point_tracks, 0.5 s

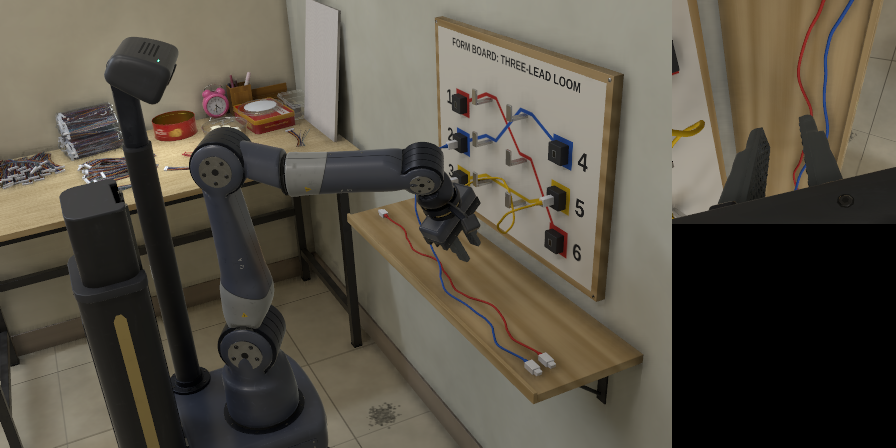R 243 43 1387, 45 60 66, -58 76 -29, 27. Base. Camera 844, -9 -89 -45
0: (443.8, 206.3, 1.308)
1: (474.0, 236.8, 1.394)
2: (460.4, 256.4, 1.381)
base: (0.000, 0.000, 0.000)

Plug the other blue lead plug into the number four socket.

0: (471.8, 231.9, 1.285)
1: (503.0, 281.0, 1.340)
2: (484.1, 295.7, 1.324)
